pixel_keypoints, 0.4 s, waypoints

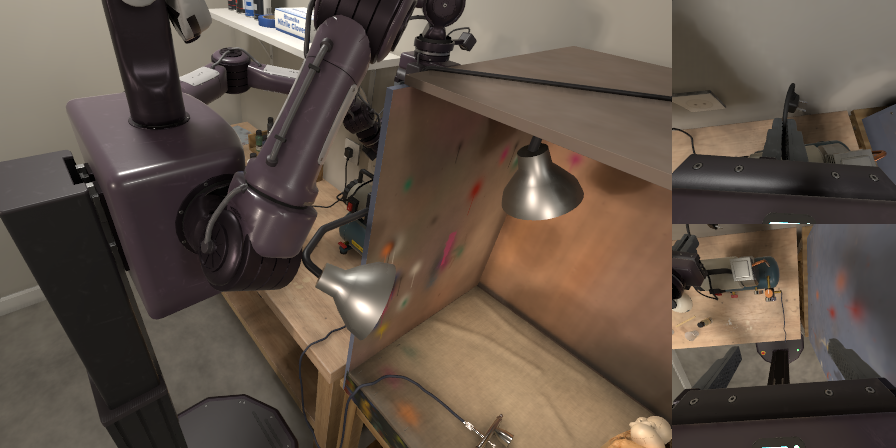R 164 -204 756, -7 80 60, 61 51 -61, 110. L 171 -181 1128, 54 45 71, 43 58 -69, 5. Camera 850, 7 -80 -60

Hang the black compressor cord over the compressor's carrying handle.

R593252500558331500605364500 L539376510559413513556409507
